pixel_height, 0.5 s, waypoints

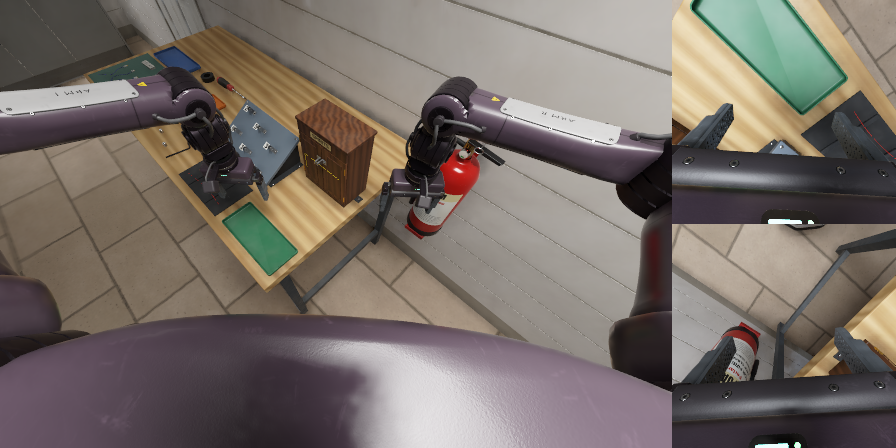R 182 527 353, 0 100 0, -100 0 6, 110. L -251 528 396, 2 100 2, -100 2 8, 110. Base. Camera 664, 0 87 50, 100 0 0

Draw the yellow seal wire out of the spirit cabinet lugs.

R404206137500500500500 L263177153549536466428 B500500500
